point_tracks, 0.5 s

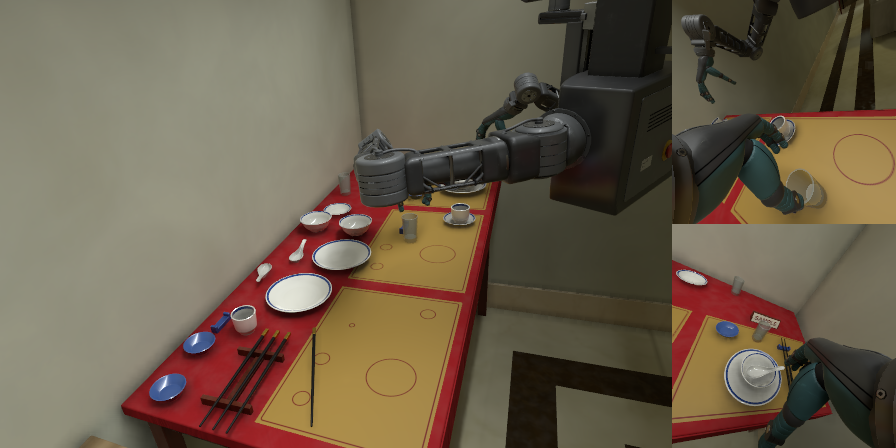R 540 -273 1564, 11 89 44, -61 -29 74, 96, tips 15 -12 123, 21 106 124, 4 106 125, -13 107 122. L 230 -59 1342, 11 90 43, -91 26 -32, 69, tips 15 -5 125, 24 -88 126, 6 -89 126, -10 -40 66. Base. Camera 1435, -11 -89 -44
0: (493.0, 109.1, 1.512)
1: (506.4, 146.8, 1.522)
2: (477.3, 141.4, 1.607)
3: (0.015, -0.012, 0.123)
4: (0.021, 0.106, 0.124)
5: (0.004, 0.106, 0.125)
6: (-0.013, 0.107, 0.122)
10: (411.3, 164.5, 1.291)
11: (399.8, 206.8, 1.328)
12: (425.5, 199.4, 1.356)
13: (0.015, -0.005, 0.125)
14: (0.024, -0.088, 0.126)
15: (0.006, -0.089, 0.126)
16: (-0.010, -0.040, 0.066)
base: (0.000, 0.000, 0.000)

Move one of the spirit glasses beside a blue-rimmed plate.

0: (493.0, 109.1, 1.512)
1: (506.5, 146.8, 1.521)
2: (477.4, 141.4, 1.607)
10: (407.4, 180.9, 1.307)
11: (397.5, 221.9, 1.346)
12: (420.4, 215.0, 1.371)
13: (0.015, -0.010, 0.125)
14: (0.023, -0.086, 0.126)
15: (0.006, -0.086, 0.125)
16: (-0.010, -0.040, 0.067)
